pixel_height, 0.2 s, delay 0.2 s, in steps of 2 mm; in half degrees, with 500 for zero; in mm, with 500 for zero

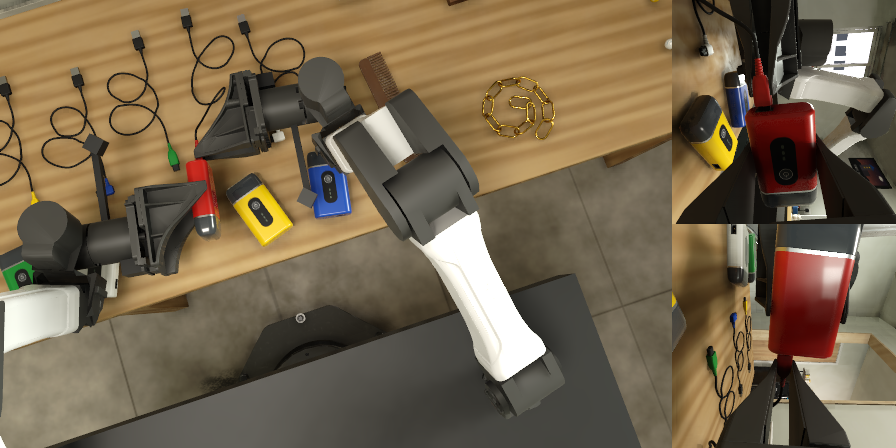R -186 795 195, -98 -2 -20, 1 -100 6, 13. L -184 780 140, 98 5 19, 4 -100 6, 54. Camera 1670, -1 99 12, 100 1 0

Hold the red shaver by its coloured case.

R203156437499497499490 L201191445500500500490
